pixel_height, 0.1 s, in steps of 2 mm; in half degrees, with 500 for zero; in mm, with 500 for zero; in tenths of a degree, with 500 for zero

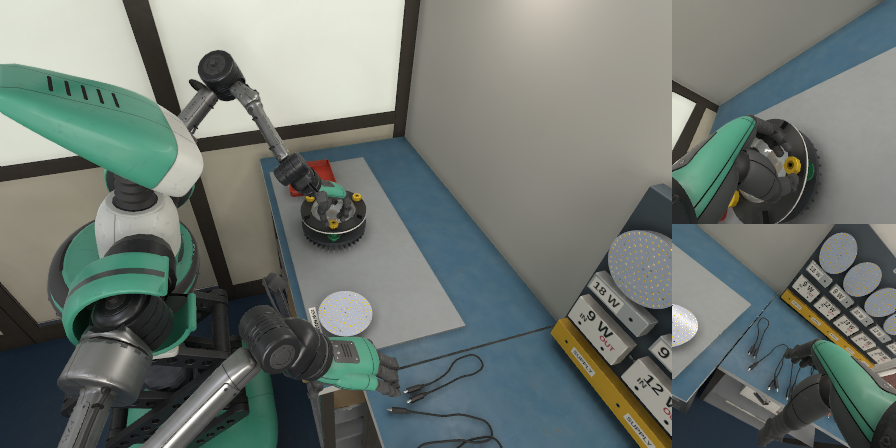R 14 588 287, 0 100 0, 96 0 27, 96, tips 15 -12 123, 21 106 124, 4 106 125, -13 107 122, -28 104 102. L -15 691 790, -1 100 1, -83 0 -56, 30, tips 15 -24 124, 24 -69 125, 7 -70 125, -10 -42 60, -22 -40 55. Base. Camera 1605, -1 67 74, 100 1 0

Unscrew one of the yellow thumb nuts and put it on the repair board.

R349380508500500500500t500500500 L333219456499557501500t501500500i500500500m500500501r500502505l501501504 B500500500
